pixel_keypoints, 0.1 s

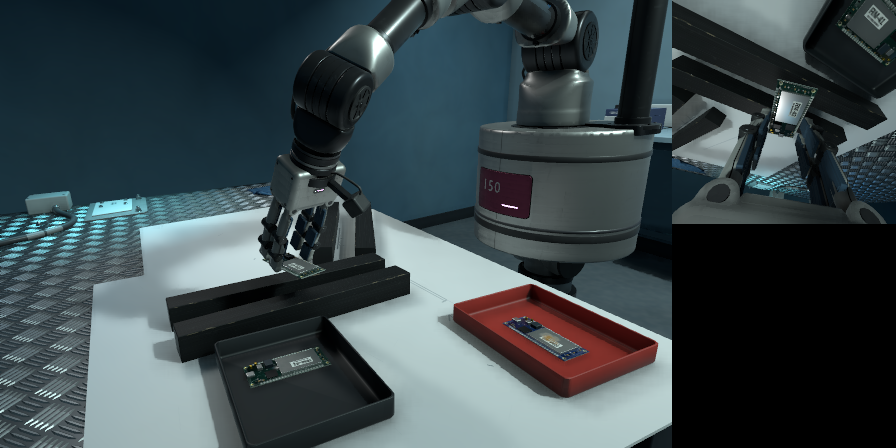R -73 36 664, -27 75 60, -76 22 -62, 44. Camera 340, -4 -96 -29

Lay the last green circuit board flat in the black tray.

R478444458466536457438553449
